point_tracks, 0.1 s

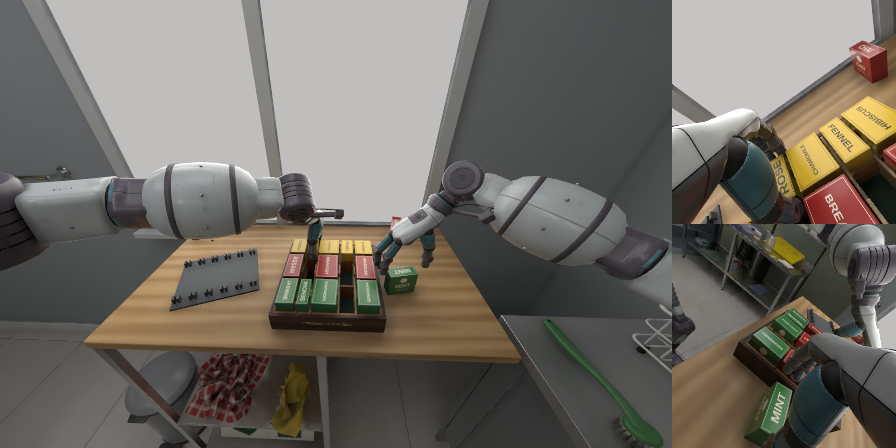R 185 110 606, -1 84 54, -99 8 -13, 102, tips 21 -4 153, 30 119 155, 6 119 155. L -68 69 706, -3 85 53, -5 53 -85, 62, tips 22 -17 153, 30 -99 155, 6 -99 154. Base. Head 2 32. Camera 1425, 0 -85 -53
0: (411.6, 226.7, 0.542)
1: (424.4, 261.4, 0.614)
2: (381.5, 266.0, 0.598)
3: (0.021, -0.004, 0.153)
4: (0.030, 0.119, 0.155)
5: (0.006, 0.119, 0.155)
10: (312.2, 211.8, 0.642)
11: (311.5, 253.4, 0.672)
12: (314.9, 237.4, 0.741)
13: (0.022, -0.017, 0.153)
14: (0.030, -0.099, 0.155)
15: (0.006, -0.099, 0.154)
base: (0.000, 0.000, 0.000)
head: (0.034, 0.560)

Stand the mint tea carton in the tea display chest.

0: (411.4, 227.6, 0.544)
1: (424.0, 262.2, 0.616)
2: (381.6, 266.7, 0.600)
3: (0.021, -0.002, 0.153)
10: (312.2, 211.9, 0.643)
11: (311.9, 251.9, 0.678)
12: (314.6, 238.9, 0.735)
13: (0.023, -0.032, 0.152)
14: (0.030, -0.089, 0.154)
15: (0.006, -0.093, 0.153)
